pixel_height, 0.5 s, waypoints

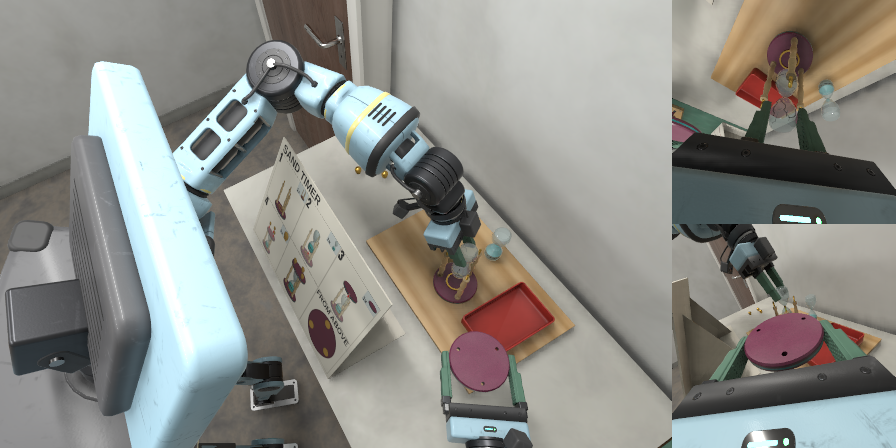R 167 710 130, 8 14 99, 100 1 -8, 95. L 177 713 334, 36 91 -21, 52 0 86, 36. Base. Camera 886, -9 86 50, 100 10 0

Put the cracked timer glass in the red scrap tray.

R477361176500501499489 L488238257500490500496 B500500500
